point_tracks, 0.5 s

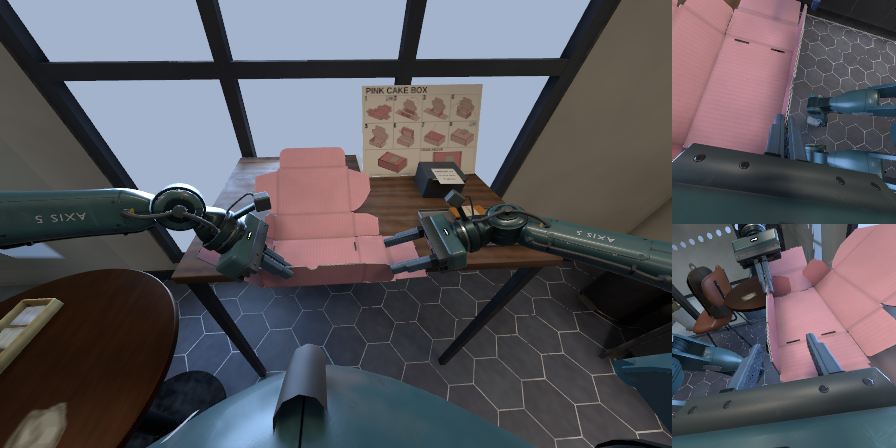R 118 63 462, -93 30 22, -3 -66 75, 60. L -99 92 442, 61 56 56, 6 67 -74, 3. Base. Head -6 42. Camera 1262, 0 -74 -67
0: (453.2, 237.1, 0.435)
1: (397.0, 269.5, 0.432)
2: (388.3, 239.6, 0.492)
10: (232.3, 237.3, 0.375)
11: (284.4, 274.3, 0.433)
12: (285.6, 264.8, 0.450)
base: (0.000, 0.000, 0.000)
head: (-0.106, 0.732)

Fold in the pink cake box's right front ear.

0: (425.5, 224.1, 0.495)
1: (380.6, 258.4, 0.479)
2: (369.4, 232.7, 0.538)
10: (232.4, 237.5, 0.376)
11: (284.4, 273.9, 0.435)
12: (285.5, 265.6, 0.450)
